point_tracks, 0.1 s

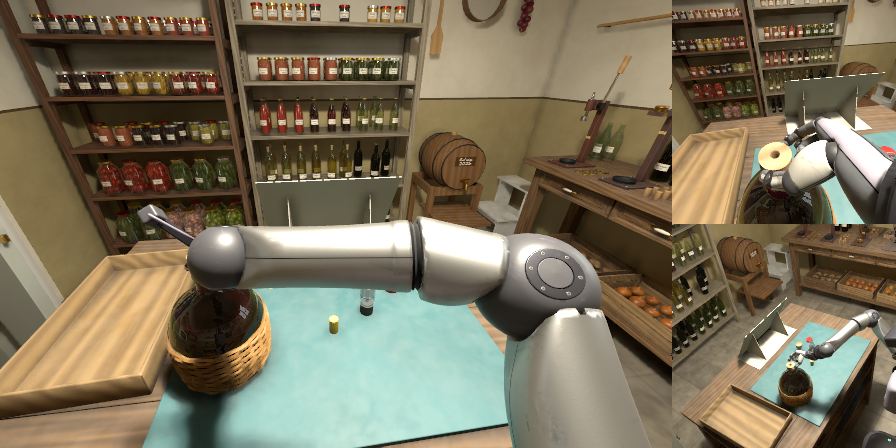R -225 57 473, -74 42 53, 34 -44 83, 23, tips 14 15 104, 13 62 105, 5 38 52, -8 37 47. Base. Camera 536, 0 -88 -48
0: (241.7, 227.6, 0.410)
1: (191.8, 263.8, 0.455)
2: (210.6, 250.1, 0.491)
3: (0.014, 0.015, 0.104)
4: (0.013, 0.062, 0.105)
5: (0.005, 0.038, 0.052)
6: (-0.008, 0.037, 0.047)
base: (0.000, 0.000, 0.000)

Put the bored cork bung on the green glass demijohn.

0: (243.7, 236.2, 0.416)
1: (197.8, 268.4, 0.468)
2: (209.6, 259.3, 0.490)
3: (0.015, 0.030, 0.101)
4: (0.015, 0.048, 0.102)
